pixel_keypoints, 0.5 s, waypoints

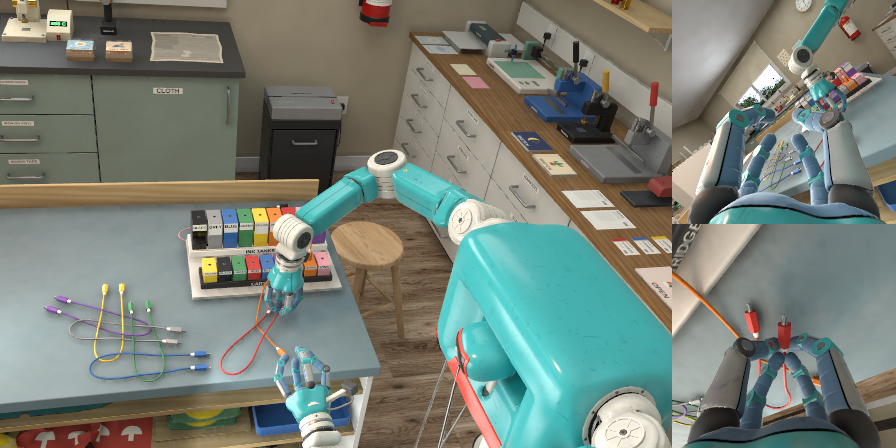R -130 202 1599, -16 85 50, 34 52 -78, 9, tips 0 -13 123, 15 0 123, 0 9 121, -8 0 121. L -73 256 1284, -28 -76 59, 94 -9 32, 30, tips 0 22 124, 22 0 123, 0 -22 123, -22 0 123. Base. Camera 1123, 12 -82 -56

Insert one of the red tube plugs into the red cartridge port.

R427501435424563439421570442t500511494i484500492m500488493r511500494 L477785500472695499449701501t500500500i500500500m500500500r500500500 B500500500
